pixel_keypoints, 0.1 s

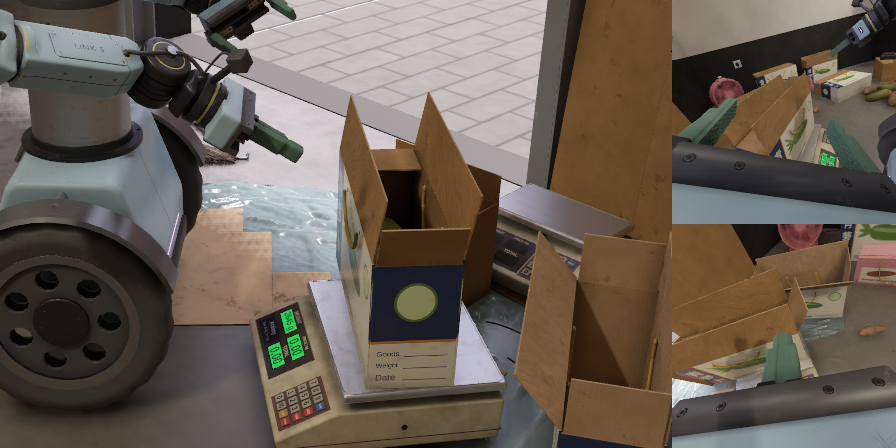R -59 -98 1508, 83 46 32, 3 53 -85, 0. L -127 -327 1908, 55 46 -70, -78 58 -23, 110. Camera 1109, 3 -89 -46

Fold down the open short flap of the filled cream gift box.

R410302506477379507477389504 L392179500
